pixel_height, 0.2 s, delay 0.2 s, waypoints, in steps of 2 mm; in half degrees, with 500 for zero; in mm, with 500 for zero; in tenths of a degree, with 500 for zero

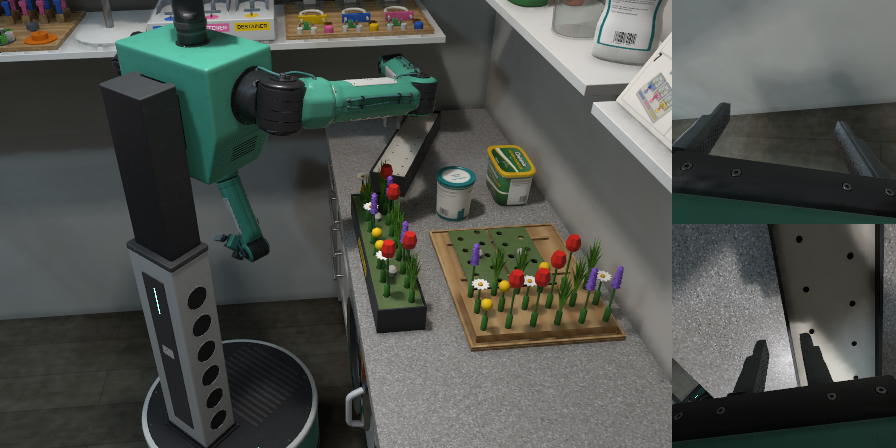R 172 919 1941, 5 99 12, 94 0 -35, 34. L -397 1353 1865, -54 44 72, 75 64 16, 110. Base. Camera 1939, -1 56 83, 100 2 0

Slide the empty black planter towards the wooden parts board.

R391122510 L231244293500500500500 B500500501
